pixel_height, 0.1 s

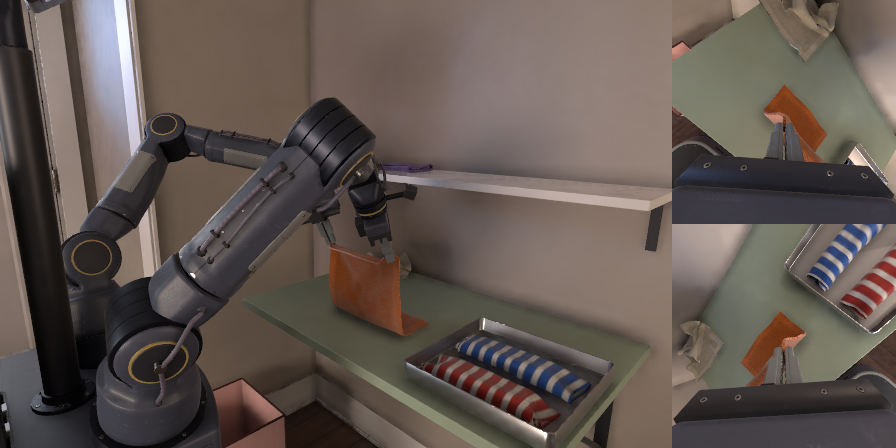R 119 280 919, 34 89 30, -2 32 -95, 4. L -18 280 1077, 34 90 29, 94 -31 -13, 3. Base. Camera 489, 0 22 98, 100 1 0

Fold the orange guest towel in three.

R383263194497500502497 L323245194498500503498 B500500500
